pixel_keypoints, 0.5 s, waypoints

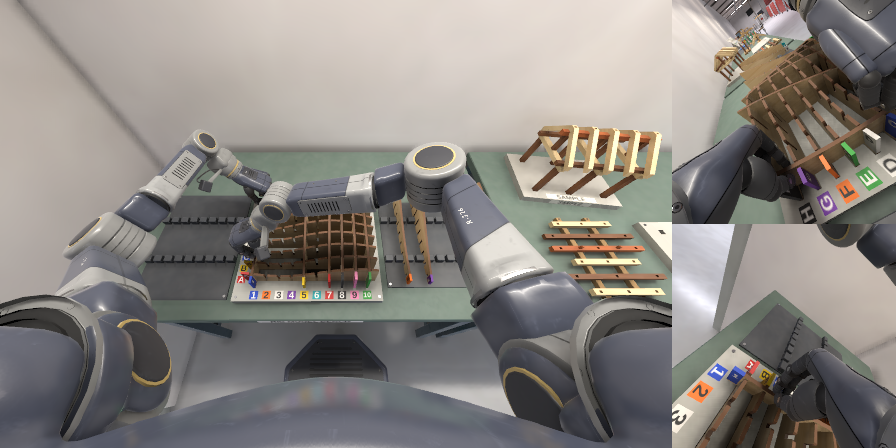R -233 81 636, 0 56 83, -100 0 0, 0, tips 16 41 124, 24 52 125, 7 51 124, -10 40 63, -21 39 57. L -233 -67 738, 1 57 82, -100 -1 2, 1, tips 15 -35 125, 16 -56 126, 7 -45 63, -10 -43 56, -22 -42 51. Base. Head 0 57. Camera 664, 0 -54 -84

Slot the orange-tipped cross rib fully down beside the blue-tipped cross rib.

R402506490423540492411540492t499490501i500511501m500511501r500500504l500500502 L417428498424468498433468498t501502500i499495500m500501507r500502507l501503507 B500500500
